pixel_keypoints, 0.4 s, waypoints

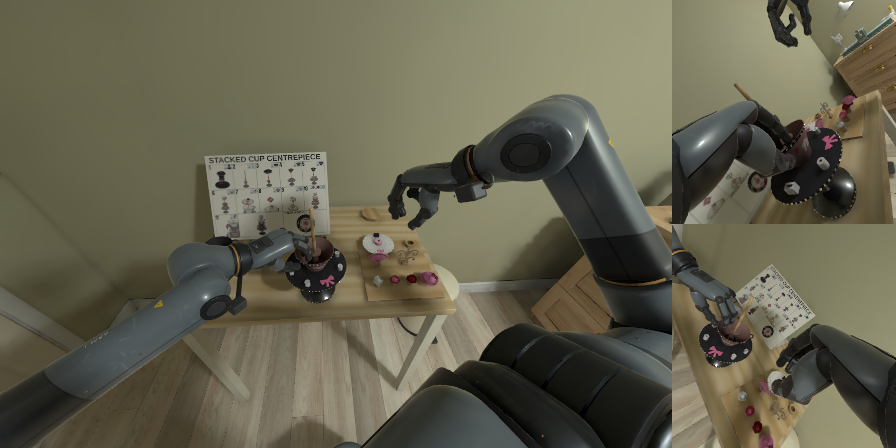R 137 -13 438, -7 71 70, -57 -61 56, 19, tips 17 29 123, 25 65 125, 6 65 125, -13 40 66. L -85 87 539, 38 43 82, -64 76 -10, 15, tips 17 -31 124, 25 -62 125, 6 -62 124, -13 -40 67. Base. Head -34 39. Camera 1304, 0 -78 -62

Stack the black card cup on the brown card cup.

R590406499t500500500i500500500m500499500r500500500 L413517470444552477452538476t500500500i500500500m500500500r500500500 B500500500
